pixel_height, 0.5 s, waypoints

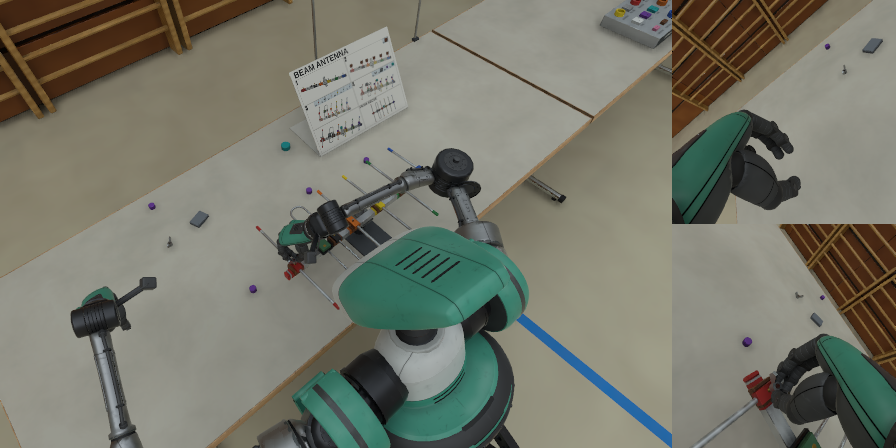R -123 1012 628, 1 100 -1, -95 1 31, 3, tips 15 38 124, 23 60 125, 7 50 125, -10 43 56, -22 42 51. L -484 919 419, 0 100 1, 67 0 -74, 28, tips 15 -25 124, 23 -68 126, 6 -69 125, -10 -40 66, -21 -39 59. Base. Camera 1157, -1 81 59, 100 2 0

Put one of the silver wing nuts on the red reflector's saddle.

R295258136500500500504t500497500i500502500m500502500r500500500l501499501 L121317238t500500500i500500500m500500500r500500500l500500500 B500500500
